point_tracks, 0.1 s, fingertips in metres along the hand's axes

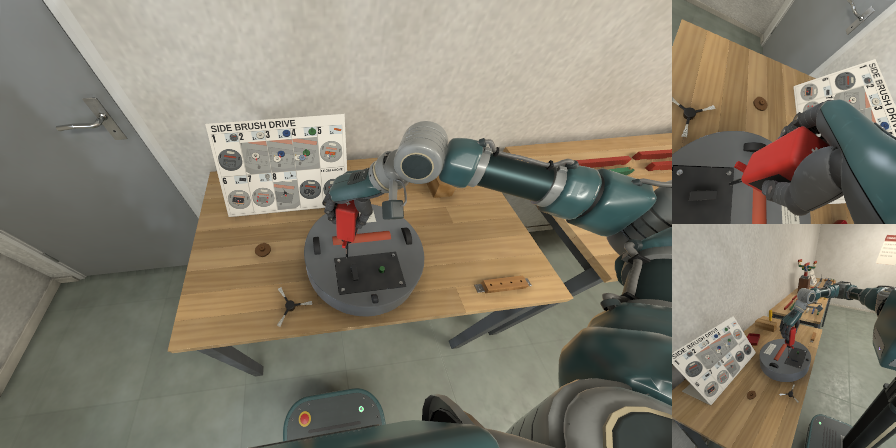R 24 -9 558, 0 58 81, -95 -25 18, 36, tips 16 21 125, 21 72 126, 3 72 126, -13 65 121, -28 65 110. Base. Camera 1492, 0 -59 -81
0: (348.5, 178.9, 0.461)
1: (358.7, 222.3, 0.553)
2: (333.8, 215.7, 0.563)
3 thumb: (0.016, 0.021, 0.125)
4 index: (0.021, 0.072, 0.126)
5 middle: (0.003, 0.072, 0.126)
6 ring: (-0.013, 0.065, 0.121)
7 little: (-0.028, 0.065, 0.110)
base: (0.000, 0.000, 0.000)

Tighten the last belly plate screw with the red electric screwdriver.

0: (338.7, 181.2, 0.461)
1: (346.9, 223.7, 0.554)
2: (329.3, 218.2, 0.562)
3 thumb: (0.017, 0.052, 0.115)
4 index: (0.020, 0.052, 0.120)
5 middle: (0.004, 0.062, 0.122)
6 ring: (-0.013, 0.061, 0.120)
